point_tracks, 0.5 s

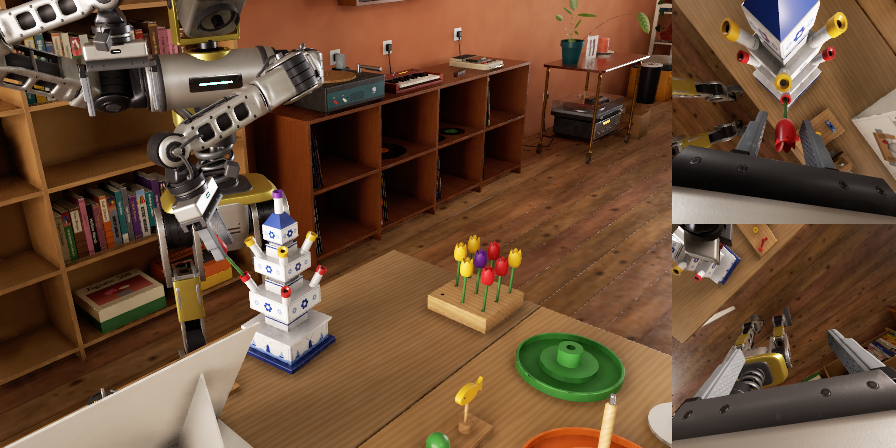R -411 -230 1225, 3 92 40, -94 16 -29, 110. L -214 41 1187, 37 82 44, -9 51 -86, 44. Base. Camera 1505, -3 -92 -40
0: (113.1, 41.4, 1.177)
1: (157.9, 101.5, 1.244)
2: (88.4, 108.6, 1.206)
10: (191.6, 191.6, 1.133)
11: (217.3, 254.4, 1.159)
12: (225.7, 236.1, 1.214)
base: (0.000, 0.000, 0.000)

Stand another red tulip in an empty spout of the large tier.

0: (112.8, 41.3, 1.177)
1: (157.8, 101.4, 1.245)
2: (88.2, 108.5, 1.206)
10: (183.3, 138.1, 1.098)
11: (210.7, 204.1, 1.119)
12: (221.3, 188.3, 1.174)
